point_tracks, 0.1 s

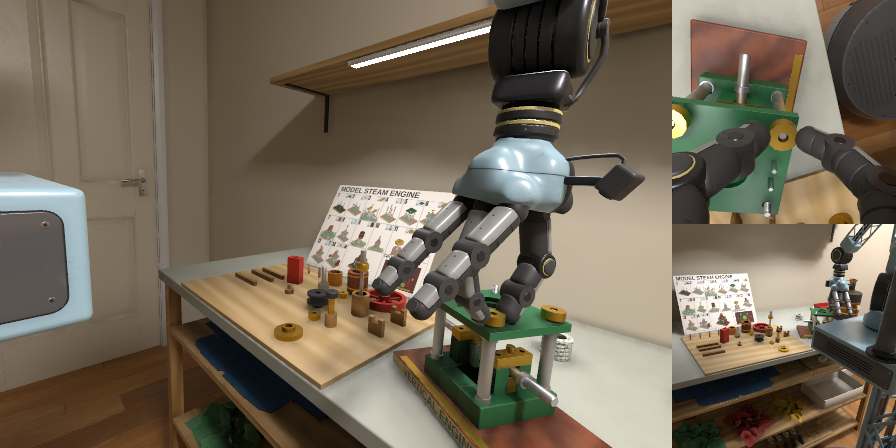R 175 87 361, -12 99 11, -91 -6 -41, 19, tips 0 -23 178, 30 127 155, 0 19 177, -30 126 156. Camera 1096, 5 -99 -15
0: (513.2, 193.7, 0.347)
1: (506.2, 301.4, 0.369)
2: (480.7, 302.7, 0.353)
3: (0.000, -0.023, 0.178)
4: (0.030, 0.127, 0.155)
5: (0.000, 0.019, 0.177)
6: (-0.030, 0.126, 0.156)

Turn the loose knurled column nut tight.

0: (513.1, 195.4, 0.348)
1: (500.9, 303.2, 0.366)
2: (485.3, 303.9, 0.356)
3: (0.000, -0.009, 0.170)
4: (0.030, 0.126, 0.155)
5: (0.000, -0.001, 0.169)
